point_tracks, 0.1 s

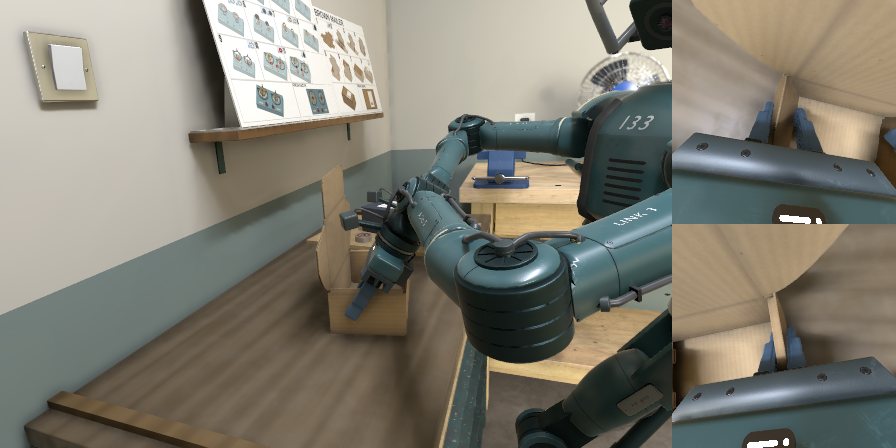R 67 96 913, -56 76 33, 18 -28 94, 9. L 32 136 720, -47 82 34, 17 -30 94, 30. Base. Camera 1165, -7 -96 -26
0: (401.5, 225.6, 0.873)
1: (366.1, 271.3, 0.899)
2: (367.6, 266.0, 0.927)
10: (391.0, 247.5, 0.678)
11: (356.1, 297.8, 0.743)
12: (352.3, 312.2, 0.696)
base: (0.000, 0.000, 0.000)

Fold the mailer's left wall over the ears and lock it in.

0: (402.7, 230.6, 0.876)
1: (367.3, 274.9, 0.906)
2: (368.1, 271.1, 0.924)
10: (389.6, 251.7, 0.681)
11: (355.5, 301.7, 0.746)
12: (351.7, 316.0, 0.700)
